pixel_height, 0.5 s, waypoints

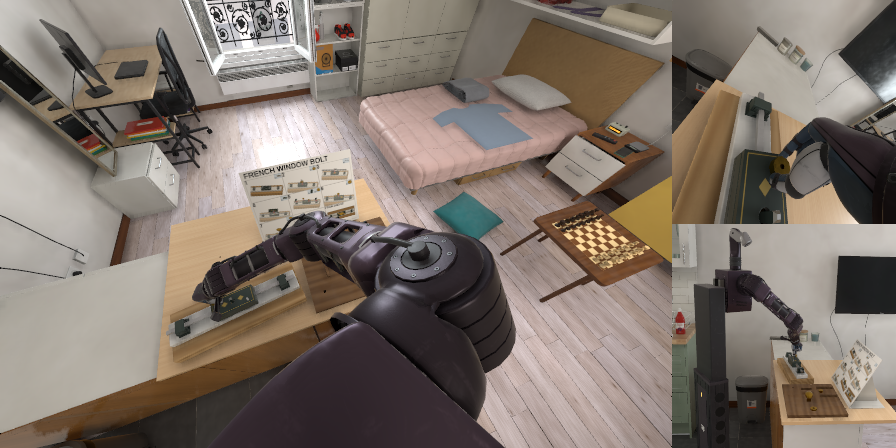R -369 698 195, 1 100 -1, -100 1 9, 9, tips 11 24 104, 12 55 106, 6 36 56, -8 34 51, -18 33 46. Base. Head -48 55. Camera 809, 0 82 57, 100 0 0

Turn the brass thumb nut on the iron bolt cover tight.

R214301111501624500491t505517495i504480493m500501497r500501497l500501498
